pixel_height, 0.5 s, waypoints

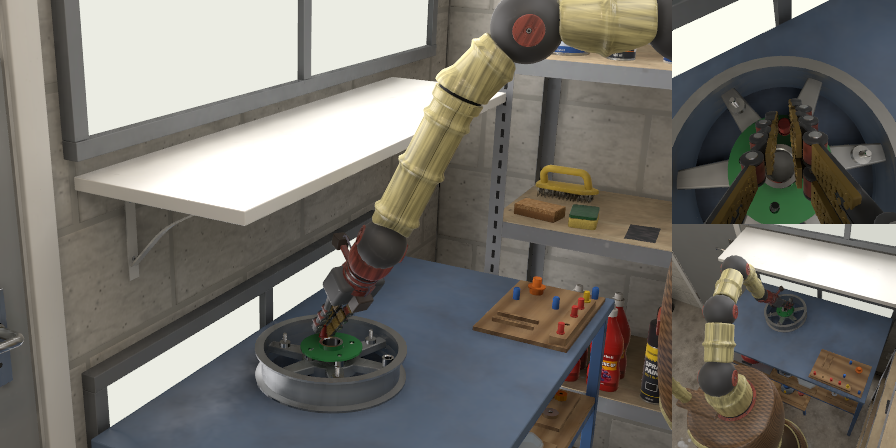R -10 730 1565, -34 77 54, 85 1 52, 12. Base. Camera 819, 1 32 95, 100 -2 0

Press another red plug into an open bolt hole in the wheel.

R323320093501500501515 B500500500
